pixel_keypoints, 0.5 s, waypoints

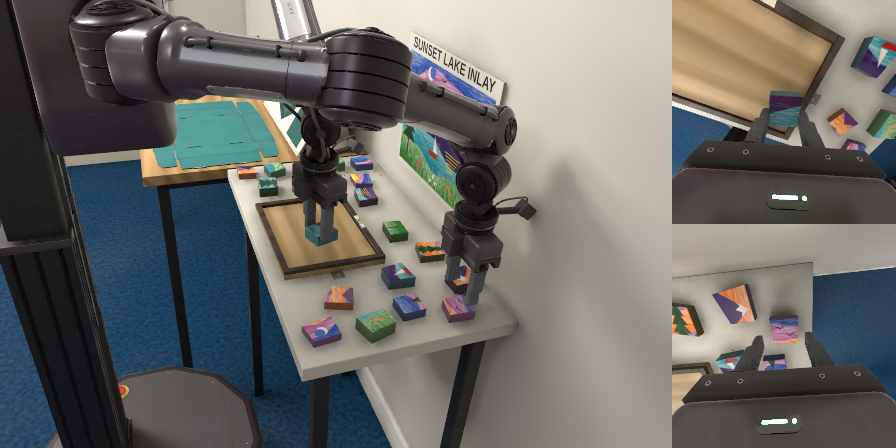R 215 105 951, -4 85 53, 31 52 -80, 59. L -35 7 1054, -4 85 53, 60 44 -67, 41. Base. Camera 1445, 4 -85 -53

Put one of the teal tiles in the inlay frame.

R635502500 L477433498478522510475512488 B500500500
